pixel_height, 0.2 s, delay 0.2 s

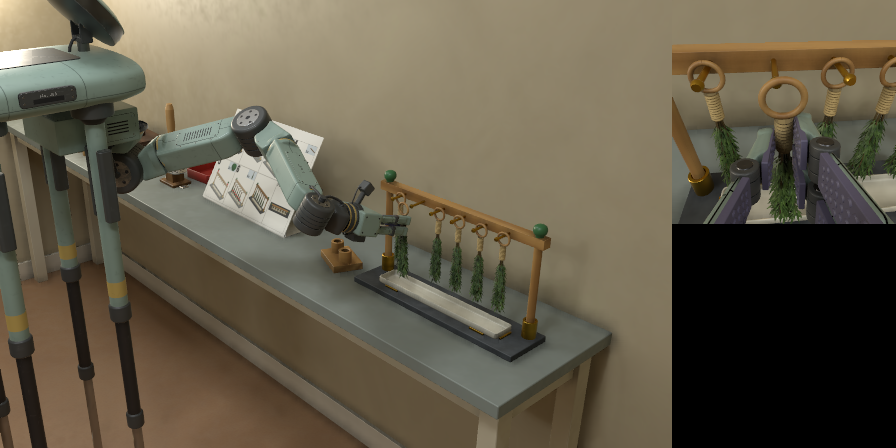R 145 683 1585, 77 32 56, 59 0 -81, 13. Base. Camera 892, 0 40 92, 100 -1 0

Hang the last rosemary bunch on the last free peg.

R402221208500500501497 B500500500
